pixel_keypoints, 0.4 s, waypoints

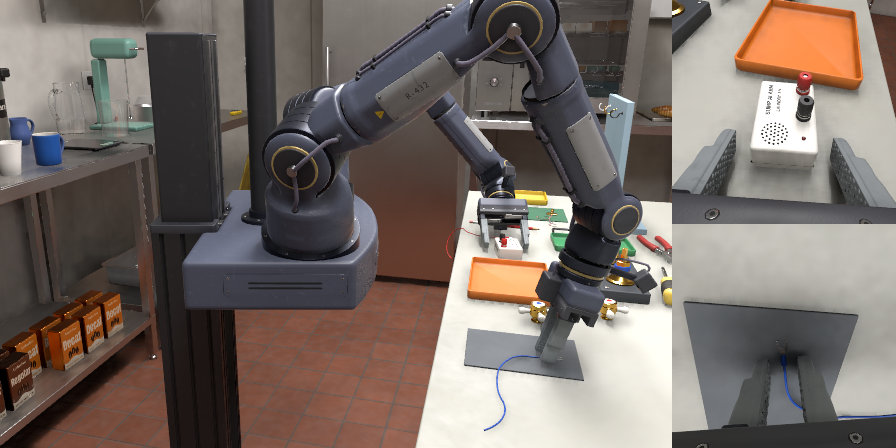R 313 186 889, -26 92 30, -7 29 -95, 22. L 384 41 1355, -10 73 -68, -99 -3 11, 76. Base. Camera 453, 0 -96 -29

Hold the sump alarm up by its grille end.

R739578500707680489710691512 L663470500655525498680527502 B500500500
